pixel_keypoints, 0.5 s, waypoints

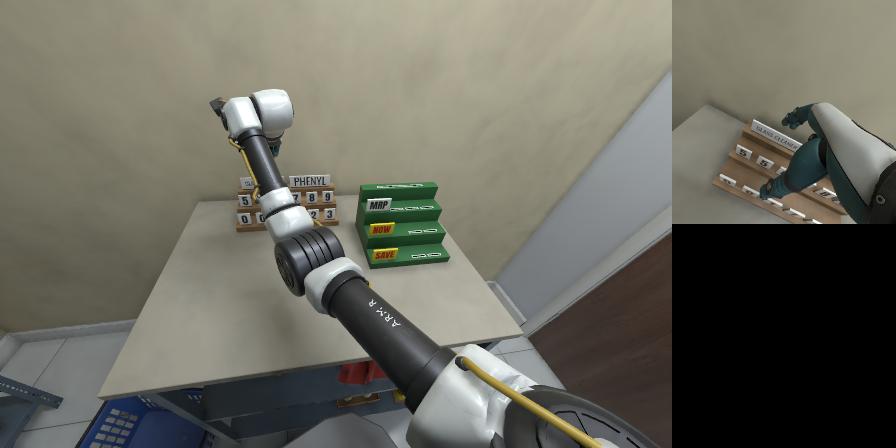R -226 -165 651, -33 71 63, -20 -70 69, 92, tips 15 -7 124, 23 98 126, 6 102 125, -10 40 66, -21 39 60. Base. Head -28 35. Camera 513, 5 -76 -65

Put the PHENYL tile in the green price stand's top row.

R438355516429424540430406491t500524500i501476500m500476500r500500500l500500500 B500500500
